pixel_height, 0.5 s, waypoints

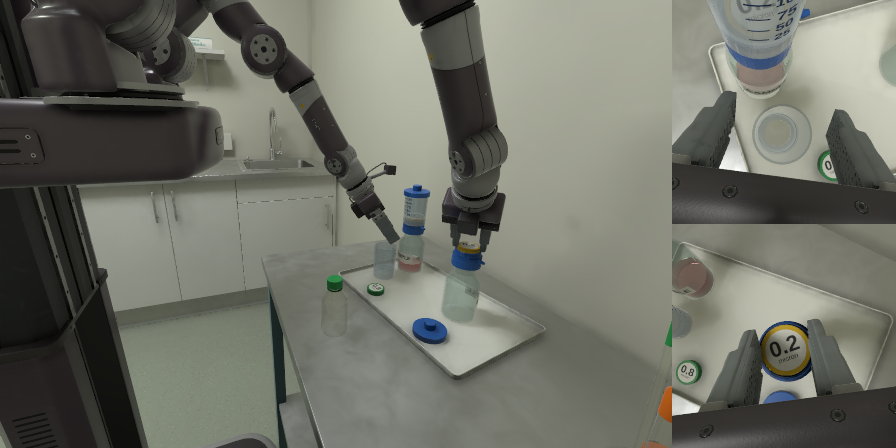R 271 230 576, 28 83 49, 86 0 -51, 40. L 142 278 753, 58 81 1, 1 0 -100, 78. Base. Camera 406, 0 33 95, 100 -1 0

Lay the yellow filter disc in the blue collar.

R469240175500500500519 L388230128500500500500 B500500500
